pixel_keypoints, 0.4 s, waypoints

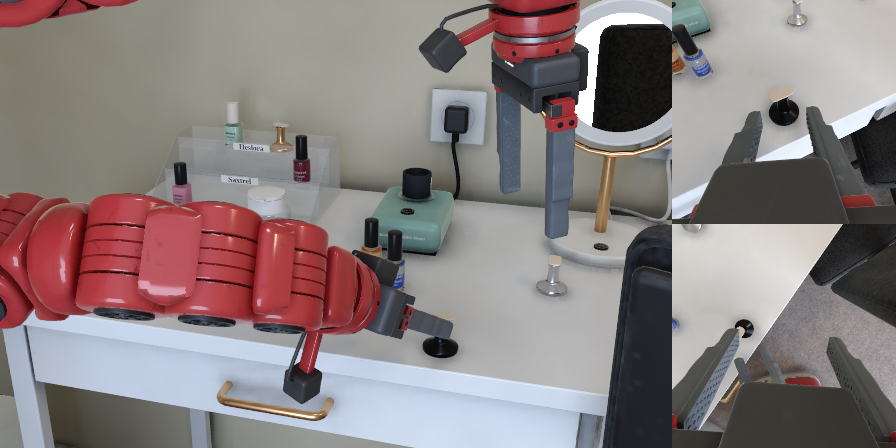R 172 -21 705, 11 87 48, 24 44 -86, 80. L 83 95 794, 52 24 82, 79 24 -57, 40. Camera 446, 0 -92 -38

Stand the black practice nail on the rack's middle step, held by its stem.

L544632555
